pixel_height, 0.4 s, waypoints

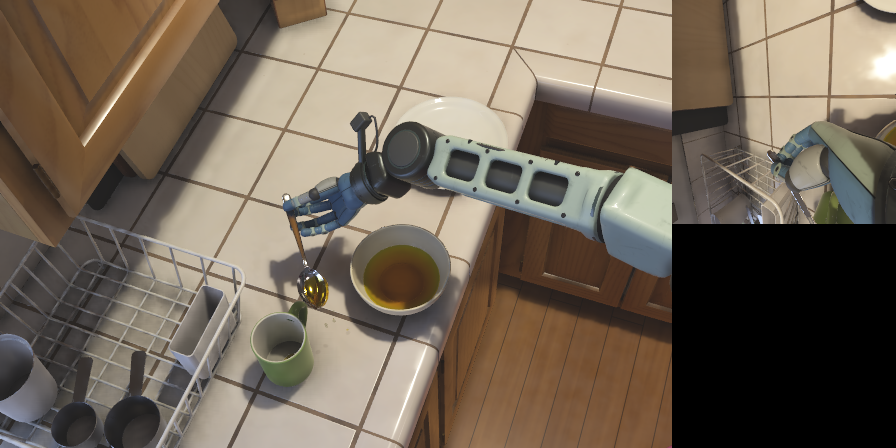R -179 966 655, -96 2 -29, -9 93 37, 0, tips 17 40 101, 18 50 103, 7 48 99, -10 62 102, -23 63 92. Camera 1117, -10 84 54, 99 11 0

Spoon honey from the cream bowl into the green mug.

R248226166515496505500t500522487i499489495m497488493r500500500l500500500
